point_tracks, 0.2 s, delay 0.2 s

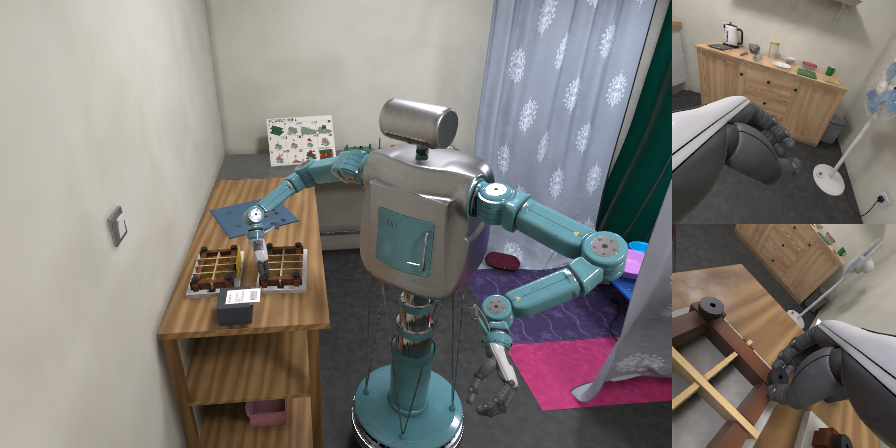R -268 189 1697, 2 88 48, 19 46 -87, 17, tips 14 31 124, 23 63 125, 6 63 124. L 302 384 975, -68 72 -12, -54 -39 74, 13, tips 15 -33 124, 21 -61 125, 4 -61 125. Base. Camera 1020, -1 -88 -47
0: (260.0, 246.1, 1.640)
1: (262.9, 270.8, 1.714)
2: (263.4, 276.5, 1.681)
3: (0.014, 0.031, 0.124)
4: (0.023, 0.063, 0.125)
5: (0.006, 0.063, 0.124)
10: (511.8, 360.1, 0.989)
11: (470.2, 397.3, 0.987)
12: (482.2, 407.9, 0.962)
13: (0.015, -0.033, 0.124)
14: (0.021, -0.061, 0.125)
15: (0.004, -0.061, 0.125)
base: (0.000, 0.000, 0.000)

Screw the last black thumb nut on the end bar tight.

0: (260.6, 246.1, 1.640)
1: (265.6, 272.3, 1.705)
2: (261.6, 275.2, 1.689)
3: (0.017, 0.054, 0.116)
4: (0.022, 0.053, 0.122)
5: (0.006, 0.054, 0.120)
10: (511.9, 360.3, 0.989)
11: (470.3, 397.6, 0.987)
12: (482.3, 408.1, 0.962)
15: (0.004, -0.060, 0.125)
